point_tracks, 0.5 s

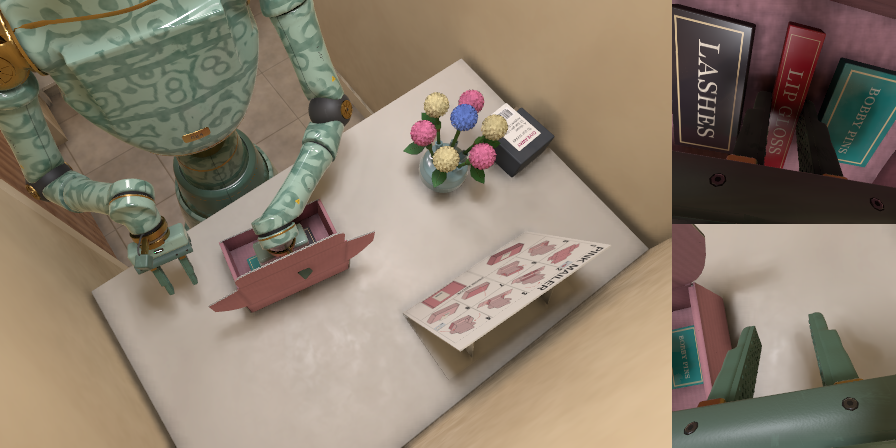R -317 121 1039, 25 77 59, -91 40 -14, 40. L -116 80 1176, 1 35 94, -90 41 -14, 21. Base. Camera 1148, -1 -35 -94
0: (153.7, 237.9, 0.969)
1: (194.2, 275.9, 1.044)
2: (166.6, 287.9, 1.035)
10: (279.2, 241.5, 1.064)
11: (276.9, 261.4, 1.173)
12: (293.2, 253.9, 1.179)
base: (0.000, 0.000, 0.000)

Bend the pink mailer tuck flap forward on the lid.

0: (153.8, 237.9, 0.969)
1: (194.3, 275.8, 1.044)
2: (166.6, 287.9, 1.035)
10: (279.0, 238.7, 1.057)
11: (273.8, 261.3, 1.164)
12: (296.1, 251.1, 1.173)
